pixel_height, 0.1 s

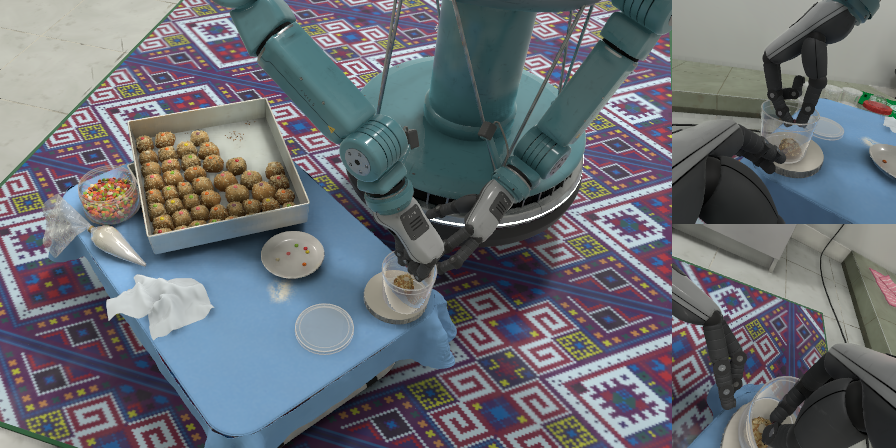R 121 778 673, -9 96 25, 67 25 -70, 0, tips 15 39 124, 16 56 125, 6 44 71. L 169 813 760, -77 64 9, 12 0 99, 95, tips 15 8 124, 21 -102 125, 4 -102 126. Camera 851, 1 72 70, 100 -2 0

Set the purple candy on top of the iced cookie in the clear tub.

R407265067500500500500t500501500i500499500m500500500 L431236038500500500499t500500501i500500500m500501500
